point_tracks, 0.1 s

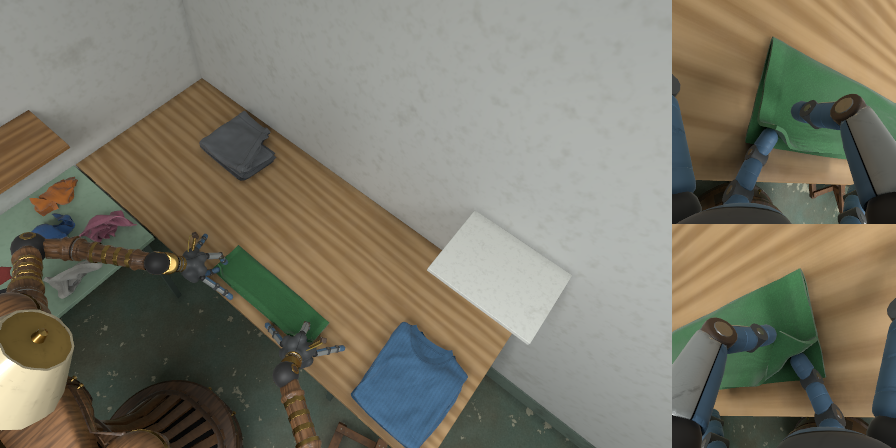R -113 410 1692, 15 -20 97, -24 94 23, 31, tips 0 -26 179, 143 0 160, 0 25 179, -143 0 160. L -457 165 1808, 56 11 82, 69 -60 -40, 29, tips 0 25 179, 143 0 160, 0 -24 179, -142 0 161. Base. Camera 2520, 6 -49 -87
0: (296.9, 349.4, 1.576)
1: (305.8, 328.0, 1.686)
2: (302.7, 340.2, 1.698)
3: (0.000, -0.026, 0.179)
4: (0.143, 0.000, 0.160)
5: (0.000, 0.025, 0.179)
6: (-0.143, 0.000, 0.160)
10: (194.2, 263.8, 1.710)
11: (222.8, 261.3, 1.798)
12: (215.3, 268.4, 1.818)
13: (0.000, 0.025, 0.179)
14: (0.143, 0.000, 0.160)
15: (0.000, -0.024, 0.179)
16: (-0.142, 0.000, 0.161)
base: (0.000, 0.000, 0.000)

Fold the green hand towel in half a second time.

0: (296.9, 348.8, 1.575)
1: (305.8, 327.8, 1.685)
2: (302.9, 339.3, 1.696)
3: (0.000, -0.025, 0.178)
4: (0.146, 0.000, 0.158)
5: (0.000, 0.023, 0.178)
6: (-0.146, 0.000, 0.158)
10: (194.6, 263.5, 1.708)
11: (223.1, 261.1, 1.797)
12: (215.8, 268.1, 1.816)
13: (0.000, 0.024, 0.178)
14: (0.147, 0.000, 0.157)
15: (0.000, -0.025, 0.179)
16: (-0.147, 0.000, 0.157)
